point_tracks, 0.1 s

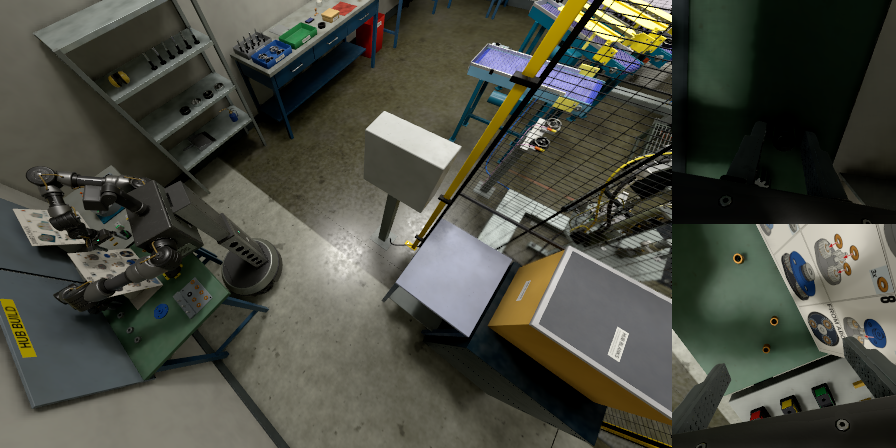R -1358 122 1390, 9 42 90, -79 58 -20, 110. L -1363 504 1404, 9 43 90, 64 -72 28, 35. Base. Camera 2245, -9 -43 -90
0: (93.5, 235.6, 1.281)
1: (124.3, 236.6, 1.403)
2: (103.6, 249.3, 1.377)
10: (95.4, 302.0, 1.296)
11: (119.5, 300.7, 1.412)
12: (111.5, 307.8, 1.397)
base: (0.000, 0.000, 0.000)

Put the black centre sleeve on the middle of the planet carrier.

0: (93.6, 235.6, 1.281)
1: (124.3, 236.6, 1.402)
2: (103.6, 249.3, 1.376)
10: (95.5, 302.0, 1.296)
11: (119.5, 300.7, 1.412)
12: (111.5, 307.9, 1.396)
